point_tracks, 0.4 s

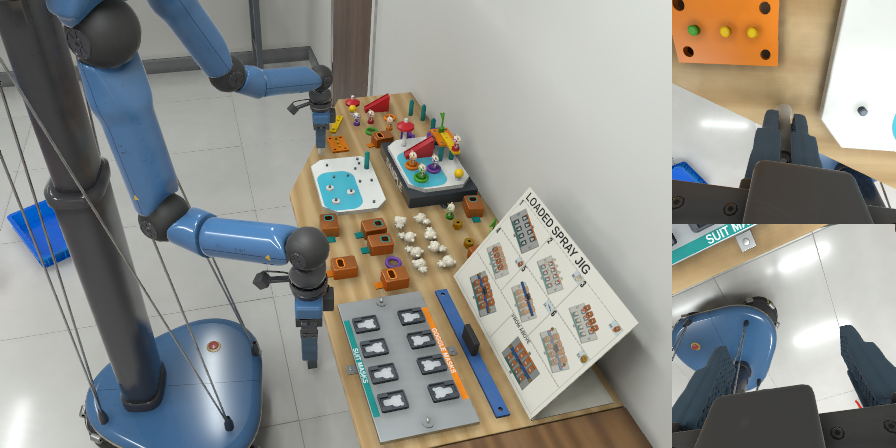R -51 212 1177, -1 77 64, 3 64 -77, 94. L -49 -260 1921, -2 76 65, 9 64 -76, 11. Base. Camera 1894, 1 -76 -64
0: (307.7, 289.2, 1.100)
1: (308.9, 309.9, 1.221)
2: (308.8, 355.7, 1.134)
10: (319.5, 107.9, 1.844)
11: (319.9, 144.1, 1.909)
12: (319.2, 138.7, 1.933)
base: (0.000, 0.000, 0.000)

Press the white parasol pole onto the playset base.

0: (307.6, 289.4, 1.100)
1: (308.9, 310.1, 1.220)
2: (308.7, 355.9, 1.133)
10: (324.4, 111.0, 1.791)
11: (324.4, 147.1, 1.860)
12: (323.9, 143.6, 1.876)
